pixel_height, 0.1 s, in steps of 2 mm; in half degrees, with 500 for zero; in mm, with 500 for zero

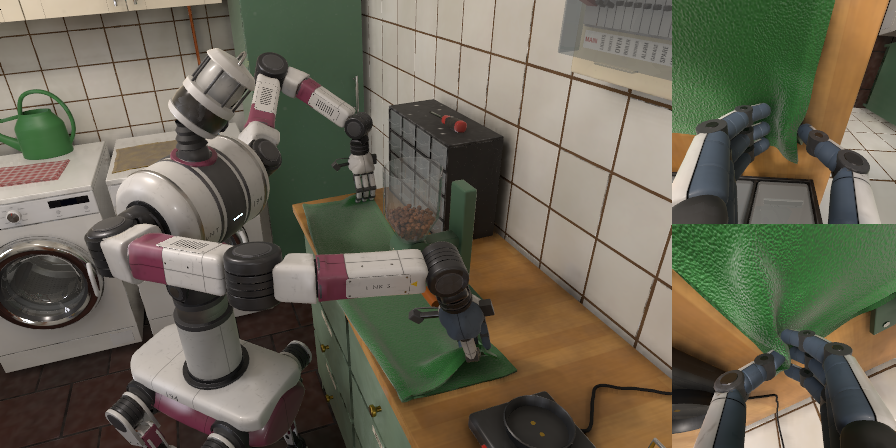R 231 704 732, 33 93 16, 13 -21 97, 3, tips 0 -7 143, 23 6 145, 0 13 147, -23 6 145. L 45 725 1485, 1 100 -2, -27 2 96, 31, tips 0 25 145, 23 -24 146, 0 -24 147, -23 -24 147. Camera 1640, -3 49 87, 100 6 0

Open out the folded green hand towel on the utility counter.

R474347468500500500497t500509496i500497499m500490497r500499500 L361193458501500500507t500506500i500495500m500494500r500495500
